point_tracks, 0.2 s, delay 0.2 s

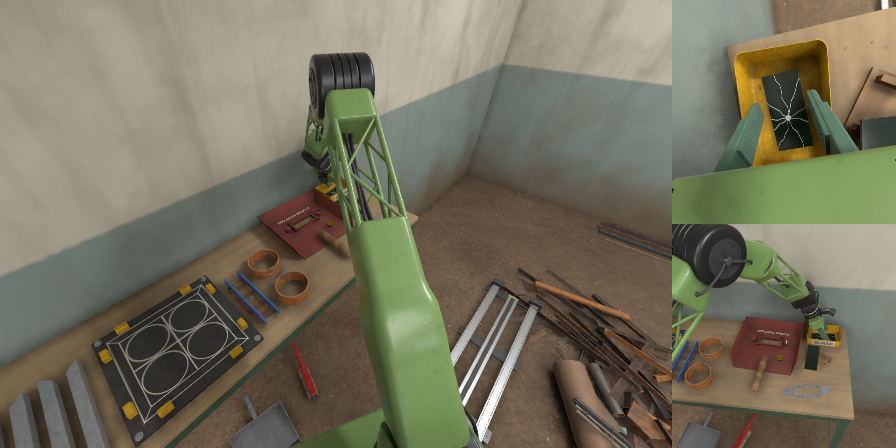R -1 -162 1256, 30 44 85, 78 40 -48, 57. Base. Camera 1522, 0 -77 -64
0: (326.1, 170.6, 1.155)
1: (328.2, 183.8, 1.275)
2: (341.7, 189.6, 1.238)
base: (0.000, 0.000, 0.000)

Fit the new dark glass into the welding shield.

0: (330.3, 165.4, 1.104)
1: (329.4, 178.8, 1.226)
2: (346.4, 182.1, 1.199)
